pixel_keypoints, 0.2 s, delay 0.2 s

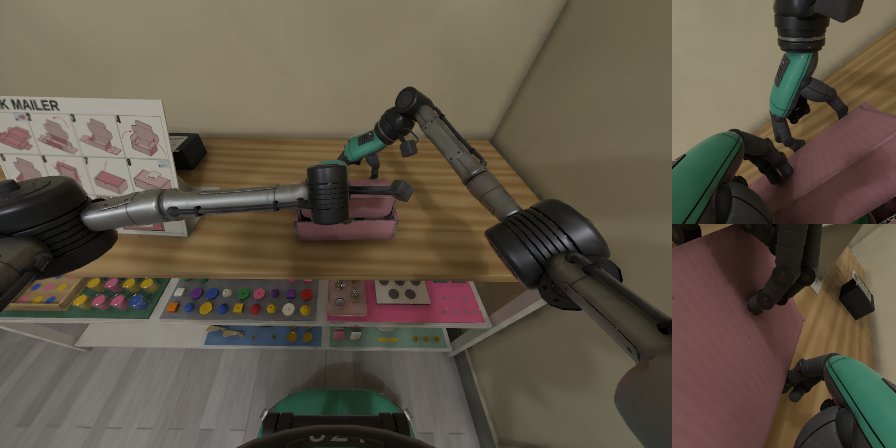R 57 -125 614, 2 53 85, -100 -1 3, 68, tips 15 5 124, 24 88 125, 6 88 125, -10 40 66, -21 39 60. L 3 -58 498, 0 39 92, 2 92 -39, 50, tips 15 -14 124, 24 -78 125, 6 -80 125, -10 -40 64, -21 -39 58. Base. Head 0 41. Camera 441, 0 -66 -75

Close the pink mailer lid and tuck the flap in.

R523376500537431500502431500t500500500i501501500m500500500r500500500l499500500 L501403561501494479500456533t500506500i500493500m500494501r500500502l500500501 B500500500 E499500
